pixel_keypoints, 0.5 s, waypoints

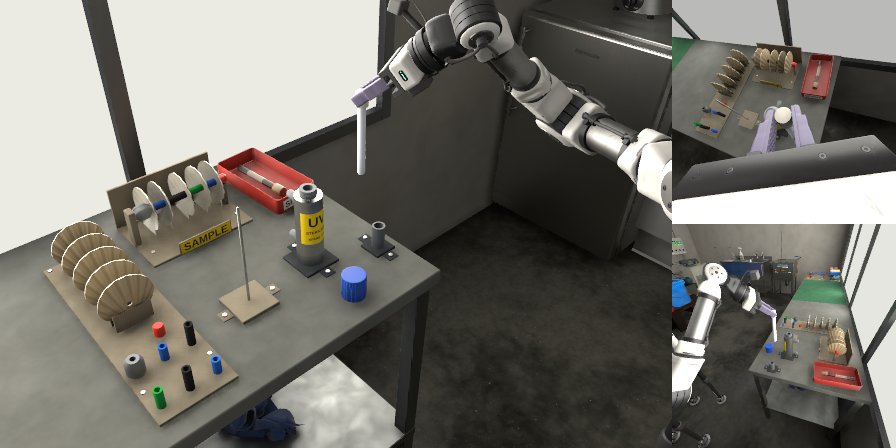R 45 -216 1043, -71 36 61, 35 -56 75, 21. Base. Camera 1572, -1 -80 -60

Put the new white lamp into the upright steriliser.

R525260491468323491472315477 B500500500
